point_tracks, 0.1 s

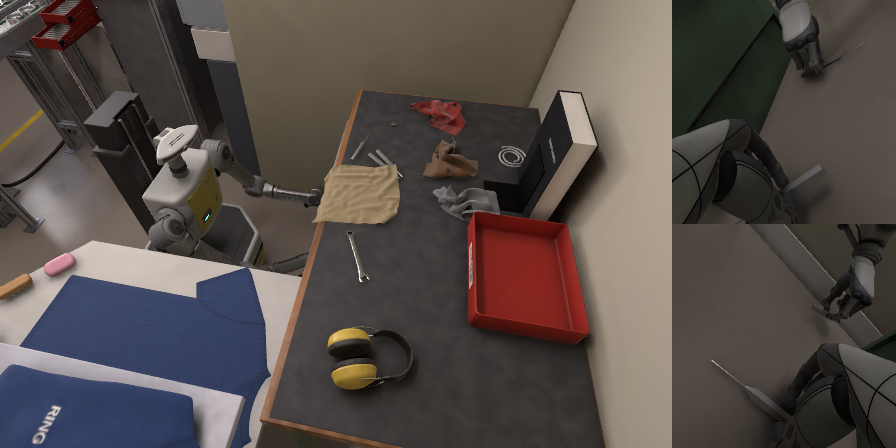R -75 276 2100, 15 62 77, 8 -78 62, 7, tips 17 34 123, 18 68 124, 7 47 80, -11 43 71. L -41 28 2247, 10 58 81, -50 -68 55, 0, tips 18 -40 123, 19 -62 124, 7 -49 68, -11 -46 61. Base. Camera 1820, -1 -62 -78
0: (317.1, 261.9, 2.007)
1: (320.9, 276.1, 2.092)
2: (321.4, 271.8, 2.108)
3: (0.017, 0.034, 0.123)
4: (0.018, 0.068, 0.124)
5: (0.007, 0.047, 0.080)
6: (-0.011, 0.043, 0.071)
10: (325.5, 215.5, 2.150)
11: (327.2, 226.6, 2.253)
12: (328.8, 229.0, 2.242)
13: (0.018, -0.040, 0.123)
14: (0.019, -0.062, 0.124)
15: (0.007, -0.049, 0.068)
16: (-0.011, -0.046, 0.061)
base: (0.000, 0.000, 0.000)

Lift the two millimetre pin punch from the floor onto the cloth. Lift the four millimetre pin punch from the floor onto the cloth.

0: (317.0, 261.9, 2.009)
1: (320.8, 276.1, 2.092)
2: (321.3, 271.8, 2.109)
13: (0.017, -0.049, 0.119)
14: (0.020, -0.055, 0.120)
15: (0.007, -0.048, 0.068)
